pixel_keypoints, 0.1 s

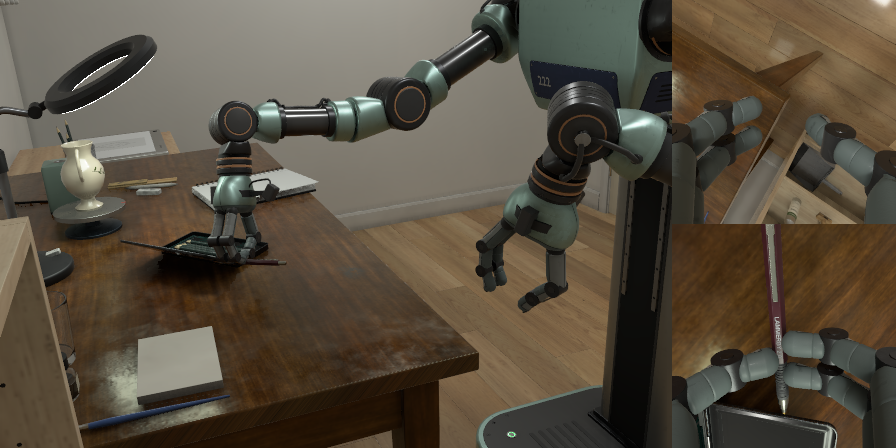R -164 67 1113, 4 100 0, -41 2 -91, 2, tips 0 -12 130, 12 7 131, -12 6 131. L 220 81 833, -16 81 57, 64 53 -56, 30, tips 0 24 146, 12 -23 146, -12 -23 146. Camera 1220, -7 -94 -34

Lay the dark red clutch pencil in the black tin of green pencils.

R401430497404537494398538498t500513491i500489494m500491495 L706479500688611502659579499t500501500i500500499m500500499
